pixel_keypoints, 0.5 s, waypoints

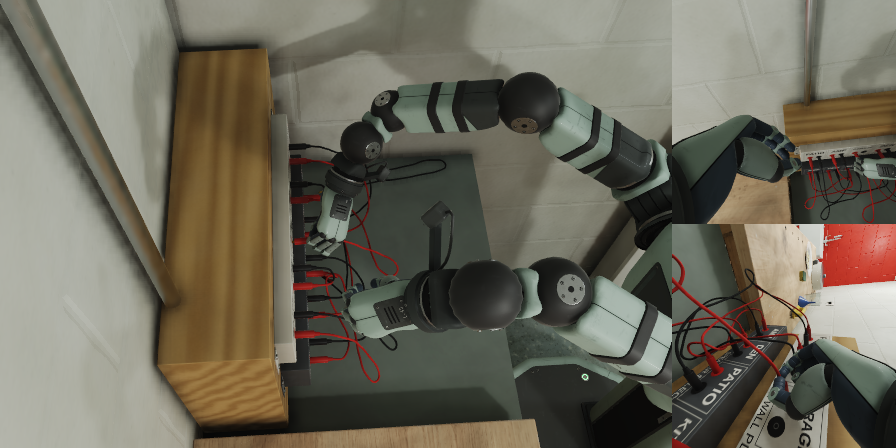R -38 32 1239, -55 45 70, 7 86 -50, 0, tips 15 31 90, 16 43 91, 6 36 58, -8 34 52. L 39 78 850, -7 -13 99, 90 -44 1, 9, tips 13 -29 105, 18 -50 105, 3 -50 105, -10 -51 102. Base. Camera 1363, -1 -50 -87

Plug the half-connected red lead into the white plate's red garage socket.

R507480498469519498469534498t503521486i505481484m500501496r500500497 L545633500543586500518604500t500500500i500499500m500500500r500499500 B500500500
